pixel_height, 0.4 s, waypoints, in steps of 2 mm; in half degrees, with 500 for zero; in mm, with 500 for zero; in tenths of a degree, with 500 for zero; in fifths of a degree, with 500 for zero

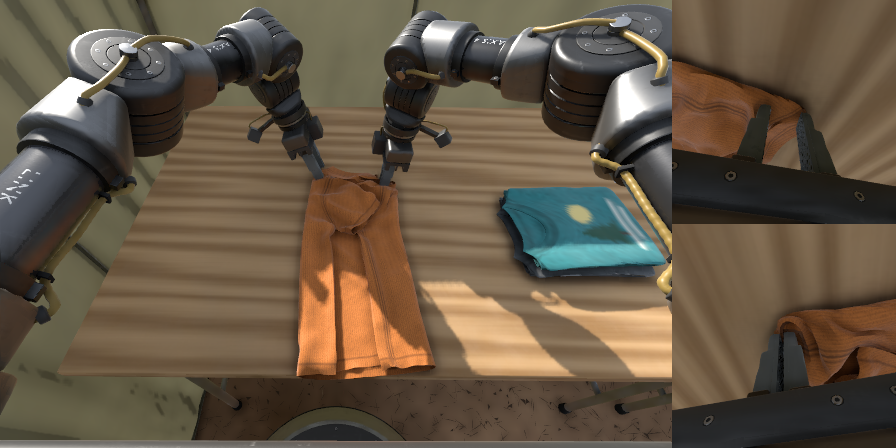R 109 494 513, -10 99 0, -1 0 -100, 3. L -40 485 537, 35 93 -8, 2 8 100, 28. Base. Head 0 52. Camera 1292, 0 79 62, 100 0 0

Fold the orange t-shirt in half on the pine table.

R384178398500500500497 L319161409495501508504 B500500500 E500499
